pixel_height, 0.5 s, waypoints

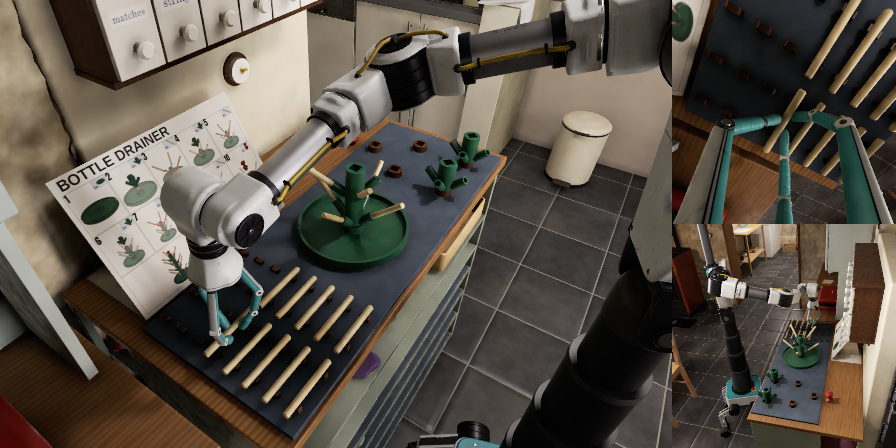R -186 677 487, 0 100 0, 83 0 -56, 19, tips 0 -11 199, 16 9 199, -16 10 200. Camera 723, 0 66 75, 100 0 0

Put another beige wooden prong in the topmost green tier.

R272215188533467494485t500508497i500495499m500495500
